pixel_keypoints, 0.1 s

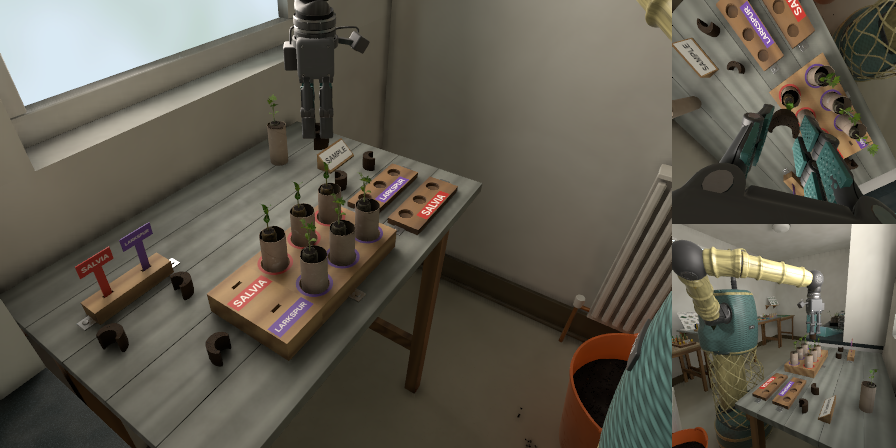R -32 -175 796, 0 78 63, 3 63 -78, 37. Camera 1451, 0 -78 -62

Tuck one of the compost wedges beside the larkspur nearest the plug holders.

R502235462504335464500355467
